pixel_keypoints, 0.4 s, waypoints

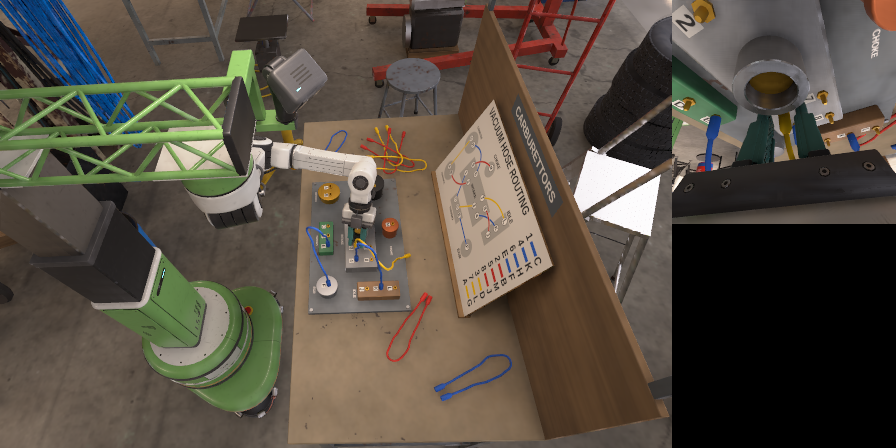R 65 56 1219, -4 84 54, 96 18 -20, 26. Base. Camera 1125, -7 -55 -84

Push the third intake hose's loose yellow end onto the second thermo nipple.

R525454460513503463532508461 B500500500
